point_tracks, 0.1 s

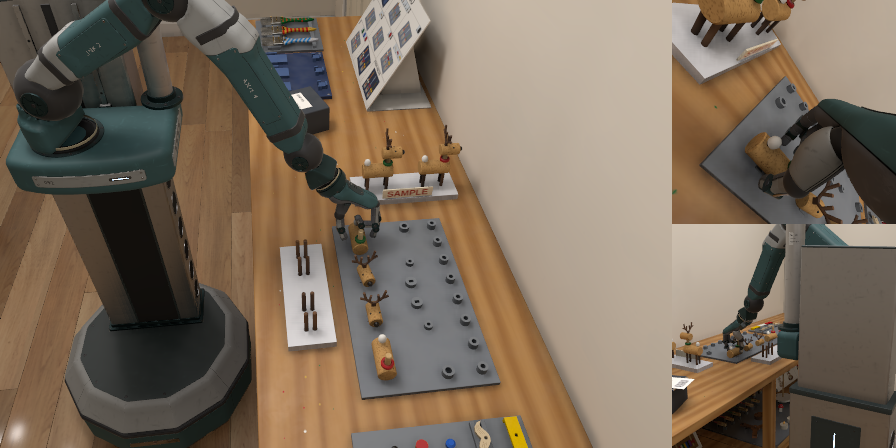R 49 20 1181, 0 84 55, 99 -8 11, 31, tips 15 15 125, 15 78 126, 6 43 74. Base. Camera 1707, 2 -71 -71
0: (358.9, 183.3, 1.115)
1: (346.2, 233.1, 1.178)
2: (369.3, 231.2, 1.184)
3: (0.015, 0.015, 0.125)
4: (0.015, 0.078, 0.126)
5: (0.006, 0.043, 0.074)
base: (0.000, 0.000, 0.000)

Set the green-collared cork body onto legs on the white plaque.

0: (358.7, 185.9, 1.121)
1: (346.2, 235.4, 1.183)
2: (369.2, 233.5, 1.189)
3: (0.016, 0.015, 0.125)
